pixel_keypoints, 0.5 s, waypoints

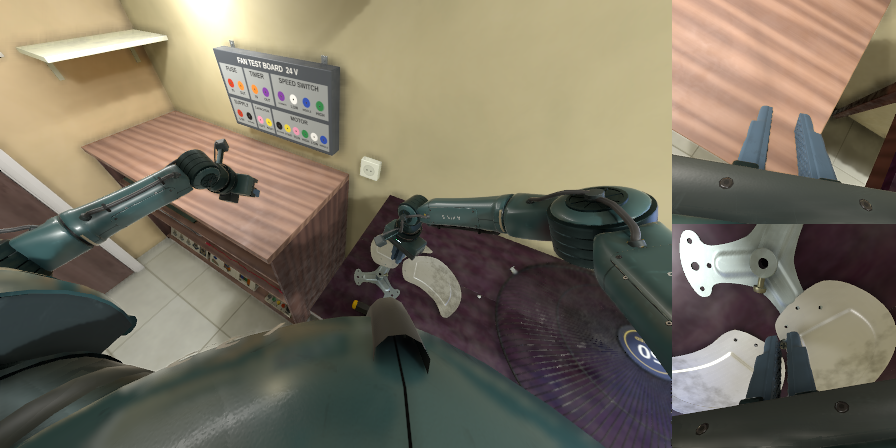R 188 105 704, 0 66 75, -62 -59 52, 8. L -248 -93 661, 13 8 99, 98 15 -14, 23. Base. Head 11 49. Camera 1396, 0 -66 -75

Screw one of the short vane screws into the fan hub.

R564519525558557526554551519 B500500500 E500499
